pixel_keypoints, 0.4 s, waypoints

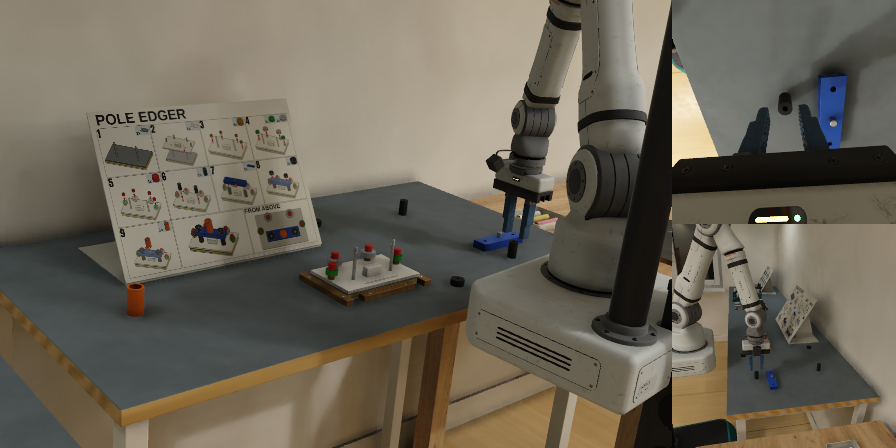R 358 11 1763, -8 94 32, -63 -30 72, 32. Base. Camera 614, 8 -94 -33

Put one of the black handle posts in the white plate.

R684442507685533507666522506 B500500500
